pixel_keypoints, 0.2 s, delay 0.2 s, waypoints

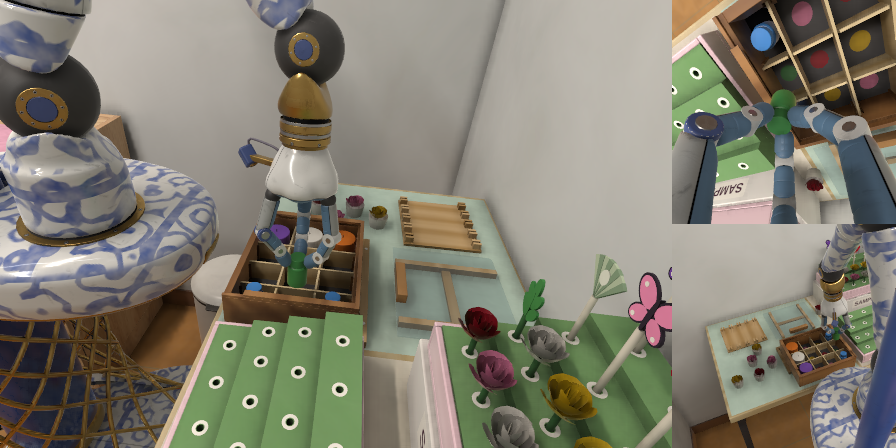R -49 40 530, -8 90 43, 88 -14 46, 16, tips 0 -19 147, 11 6 146, -15 9 146. Base. Camera 1247, 8 -83 -55

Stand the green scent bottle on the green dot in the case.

R464415505452545511466541498t500506498i494496497m507495497 B500500500
